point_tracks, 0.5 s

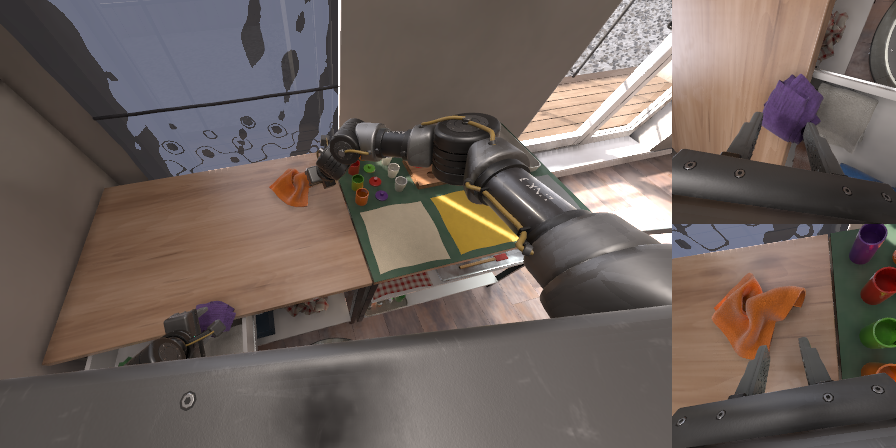R -56 -150 811, -25 4 97, 91 -33 25, 37. L -333 251 608, -12 3 99, 20 98 -1, 52. Base. Head -6 57. Camera 1436, 0 -54 -84
0: (326.1, 169.5, 0.695)
1: (310.5, 181.1, 0.804)
2: (326.2, 176.3, 0.818)
10: (178.6, 344.0, 0.489)
11: (206.1, 336.0, 0.608)
12: (200.5, 308.0, 0.608)
base: (0.000, 0.000, 0.000)
head: (-0.100, 1.000)

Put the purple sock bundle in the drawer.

0: (326.0, 169.6, 0.695)
1: (310.4, 181.2, 0.804)
2: (326.2, 176.4, 0.819)
10: (179.1, 366.8, 0.481)
11: (206.2, 346.1, 0.605)
12: (197.2, 317.1, 0.591)
